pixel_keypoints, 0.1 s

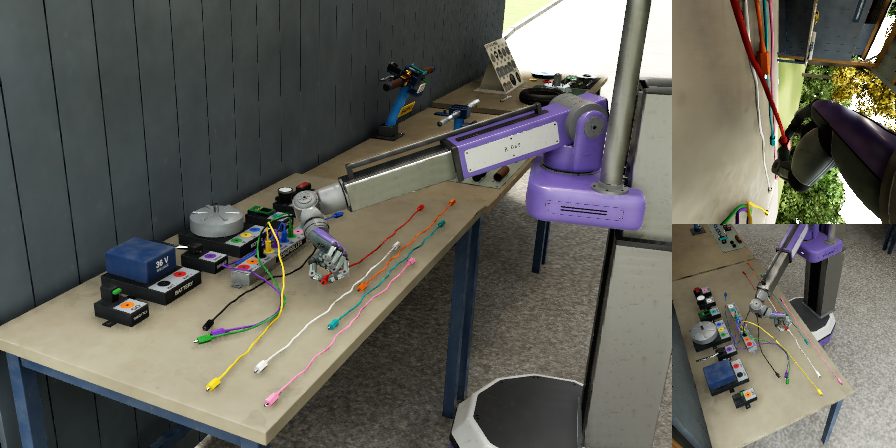R -29 139 1713, -30 82 -49, 91 9 -41, 0, tips 17 35 104, 20 59 104, 7 32 71, -8 29 64, -17 31 57. Base. Camera 805, 1 -93 -37

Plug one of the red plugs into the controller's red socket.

R502520498482580499492583497t501509494i501491495m500500501r500500499l501500501 B500500500
